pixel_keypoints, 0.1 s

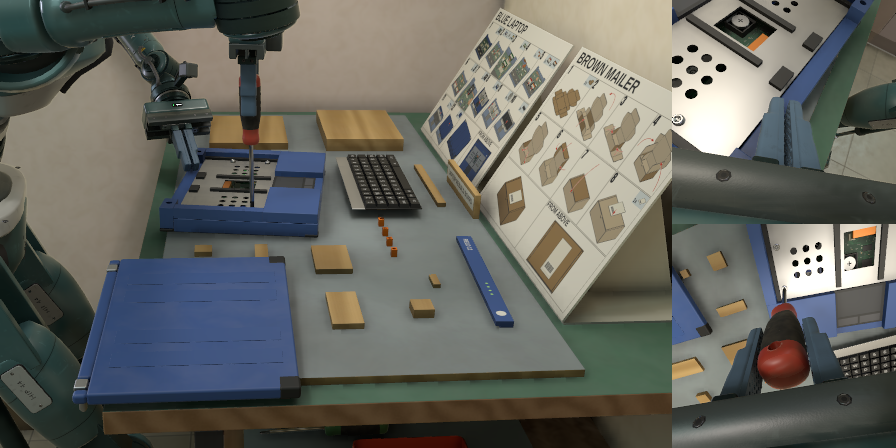R -122 -170 1236, -3 93 37, -1 -37 93, 33. L -244 -104 1466, 32 81 -49, -91 13 -39, 3. Base. Camera 506, 3 -93 -37

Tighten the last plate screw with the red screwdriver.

R414193501406325510422317495 L339330502347413502363409503 B500500500
